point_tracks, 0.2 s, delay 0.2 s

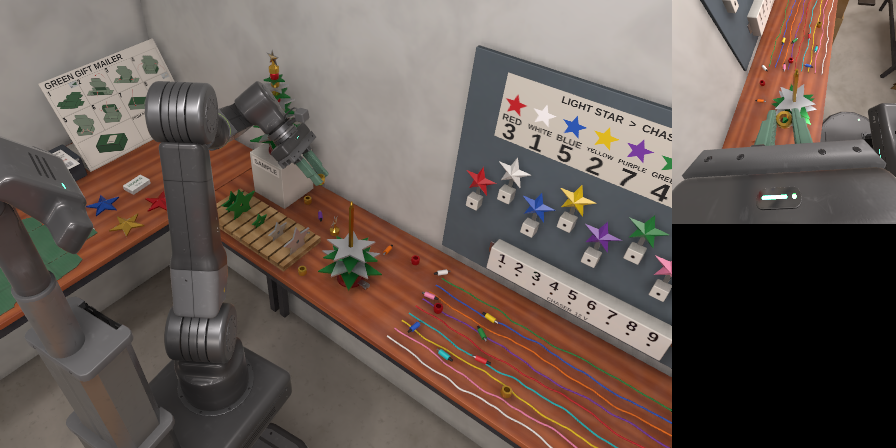R -39 -113 1338, 62 73 28, -42 61 -67, 21. Base. Camera 1112, 0 -73 -68
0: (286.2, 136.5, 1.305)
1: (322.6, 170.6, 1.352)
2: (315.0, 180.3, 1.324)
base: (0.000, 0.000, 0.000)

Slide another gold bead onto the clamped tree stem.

0: (315.0, 147.5, 1.261)
1: (349.6, 186.4, 1.294)
2: (345.2, 191.3, 1.281)
